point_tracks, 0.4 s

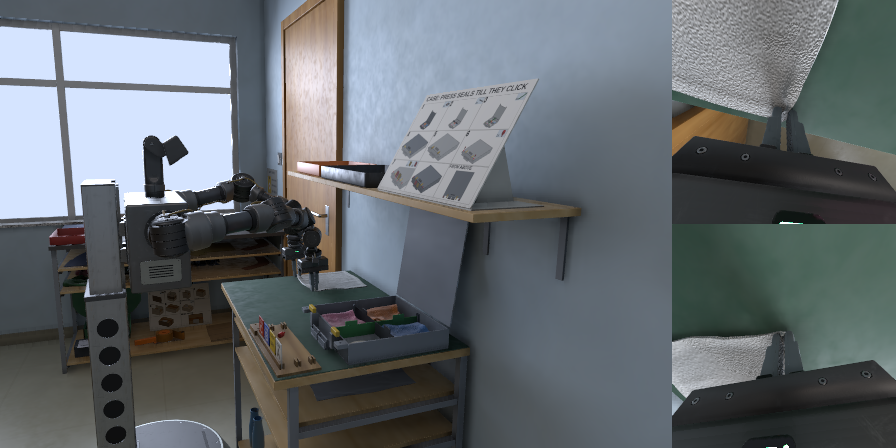R -87 253 1938, 3 97 22, -92 11 -37, 4. L -170 218 2137, 5 98 18, -92 11 -37, 9. Base. Camera 1381, 1 -99 -17
0: (312.1, 257.8, 1.911)
1: (316.1, 286.2, 1.942)
2: (310.3, 287.2, 1.933)
10: (294.6, 246.0, 2.115)
11: (293.1, 273.2, 2.131)
12: (299.5, 272.2, 2.142)
base: (0.000, 0.000, 0.000)

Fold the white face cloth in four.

0: (309.6, 256.5, 1.899)
1: (314.3, 284.9, 1.932)
2: (308.1, 286.1, 1.923)
10: (292.5, 244.6, 2.108)
11: (291.6, 271.9, 2.123)
12: (297.9, 270.9, 2.134)
